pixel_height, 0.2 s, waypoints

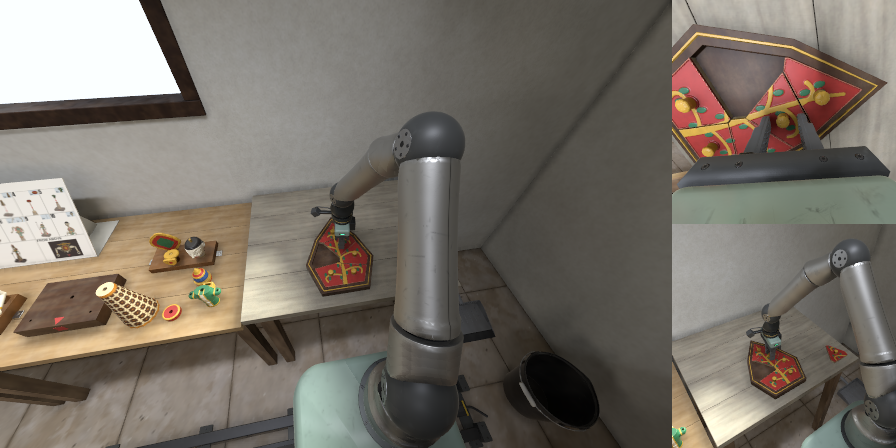R 20 690 529, 0 100 0, 0 0 100, 38. Camera 732, 0 75 66, 100 0 0

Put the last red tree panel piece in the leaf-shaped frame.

R341237062
